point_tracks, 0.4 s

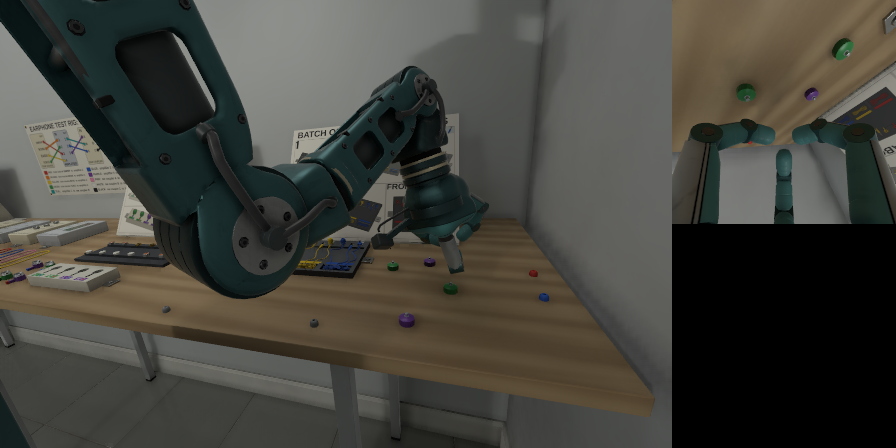R 189 36 483, 47 57 67, 4 -78 63, 22, tips 0 -20 136, 17 10 137, -17 10 136. Base. Camera 255, -10 -95 -30
0: (433.8, 199.0, 0.402)
1: (455.3, 256.6, 0.470)
2: (449.9, 234.9, 0.496)
3: (0.000, -0.020, 0.136)
4: (0.017, 0.010, 0.137)
5: (-0.017, 0.010, 0.136)
base: (0.000, 0.000, 0.000)

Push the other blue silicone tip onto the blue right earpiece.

0: (506.7, 185.3, 0.385)
1: (519.7, 267.5, 0.419)
2: (496.3, 253.6, 0.456)
